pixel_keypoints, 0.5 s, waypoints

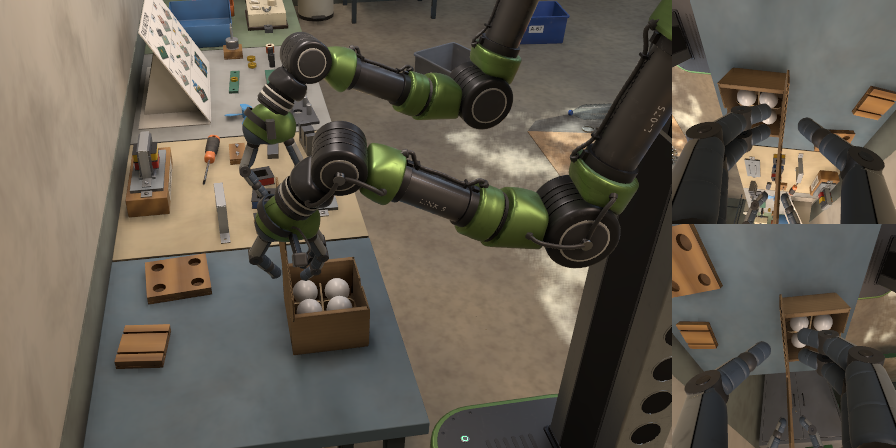R -106 -60 1292, 7 94 35, 99 -11 12, 26, tips 0 -22 145, 12 22 146, -12 21 146. L -69 67 1111, -2 64 77, -99 12 -12, 26, tips 0 23 145, 12 -21 147, -12 -21 147. Base. Camera 1734, -1 -82 -57

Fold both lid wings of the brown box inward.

R435376510433475511449473509t500509500i500493500m500491500 L453510525446585524463582522t500491500i500511499m500511499 B500500500
